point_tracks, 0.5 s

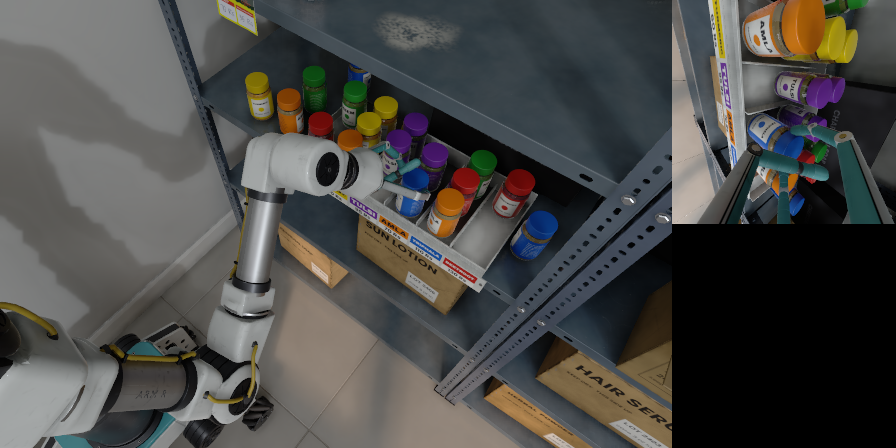R 130 -82 860, 58 0 81, 69 -52 -49, 66, tips 0 54 154, 16 9 200, -40 22 200. Base. Camera 1573, 0 -52 -85
0: (370.7, 174.5, 0.762)
1: (386.3, 192.6, 0.881)
2: (420.8, 167.0, 0.839)
3: (0.000, 0.054, 0.154)
4: (0.016, 0.009, 0.200)
5: (-0.040, 0.022, 0.200)
base: (0.000, 0.000, 0.000)

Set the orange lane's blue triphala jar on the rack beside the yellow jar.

0: (372.0, 167.9, 0.747)
1: (390.6, 185.1, 0.862)
2: (419.7, 163.3, 0.827)
4: (0.003, 0.008, 0.197)
5: (-0.027, 0.018, 0.199)
